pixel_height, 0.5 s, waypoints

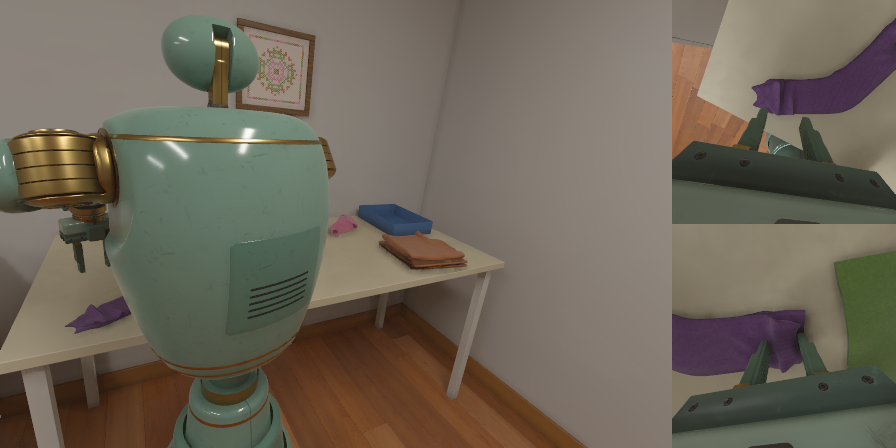R -541 548 1036, 2 100 -5, -46 5 88, 39. L -549 419 765, -1 100 1, 65 0 76, 45. Base. Camera 564, 3 31 95, 99 -11 0

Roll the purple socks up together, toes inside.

R156265013500500499490 L094263145 B500500500
